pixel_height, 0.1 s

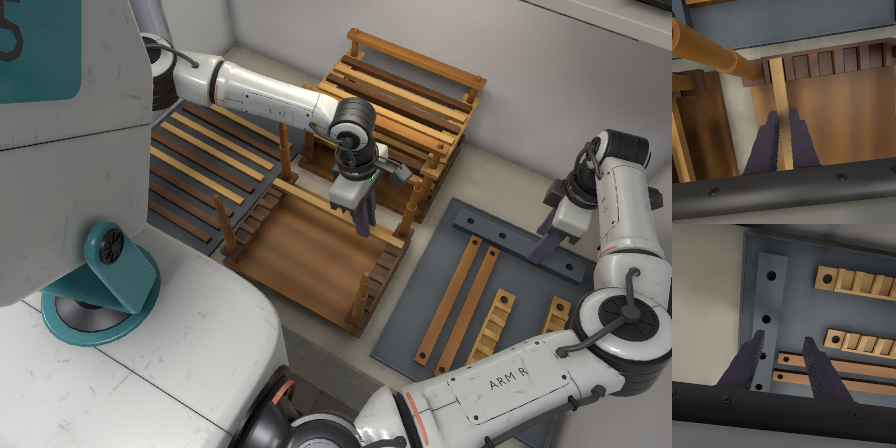R 410 749 409, 0 100 0, -49 0 -87, 53. L 87 766 451, 16 98 -9, -48 0 -88, 15. Base. Camera 846, 3 86 51, 100 -4 0

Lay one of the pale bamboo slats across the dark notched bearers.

R539243097 L365225078499500498485 B500500500
